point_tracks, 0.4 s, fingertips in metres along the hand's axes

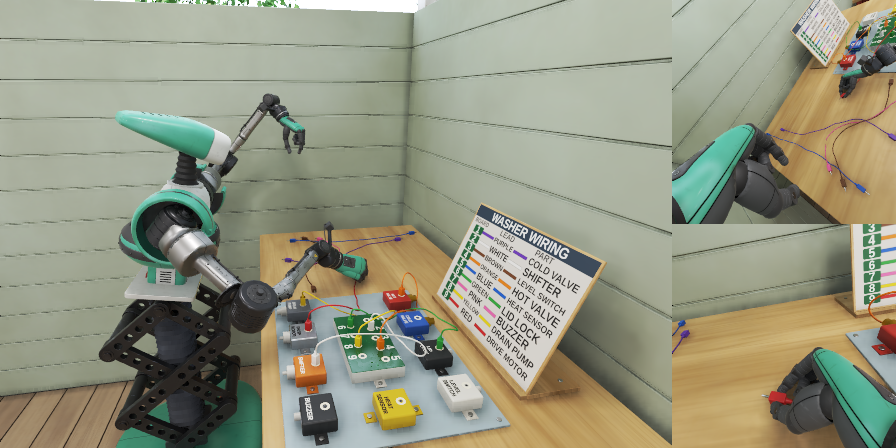R 74 164 1342, 14 45 88, 98 5 -18, 3, tips 16 34 124, 16 59 126, 7 44 74, -10 40 66, -21 39 59. L -169 -299 1575, 0 95 31, -93 -11 34, 16, tips 15 -25 124, 16 -68 125, 7 -43 74, -10 -40 65, -21 -39 60. Base. Camera 594, 0 -95 -32
0: (353.2, 257.4, 1.236)
1: (353.2, 270.2, 1.344)
2: (359.7, 270.6, 1.340)
3 thumb: (0.016, 0.034, 0.124)
4 index: (0.016, 0.059, 0.126)
5 middle: (0.007, 0.044, 0.074)
6 ring: (-0.010, 0.040, 0.066)
7 little: (-0.021, 0.039, 0.059)
10: (292.5, 119.1, 1.538)
11: (289.6, 149.4, 1.581)
12: (297.5, 149.8, 1.569)
13 thumb: (0.015, -0.025, 0.124)
14 index: (0.016, -0.068, 0.125)
15 middle: (0.007, -0.043, 0.074)
16 ring: (-0.010, -0.040, 0.065)
17 little: (-0.021, -0.039, 0.060)
base: (0.000, 0.000, 0.000)

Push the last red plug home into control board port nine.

0: (353.4, 256.3, 1.235)
1: (353.6, 269.3, 1.342)
2: (359.4, 269.8, 1.339)
3 thumb: (0.016, 0.042, 0.122)
4 index: (0.017, 0.052, 0.123)
5 middle: (0.007, 0.044, 0.068)
6 ring: (-0.010, 0.040, 0.062)
7 little: (-0.021, 0.040, 0.055)
10: (292.5, 119.1, 1.538)
11: (289.7, 149.4, 1.581)
12: (297.5, 149.8, 1.569)
13 thumb: (0.016, -0.026, 0.124)
14 index: (0.015, -0.069, 0.125)
15 middle: (0.006, -0.043, 0.074)
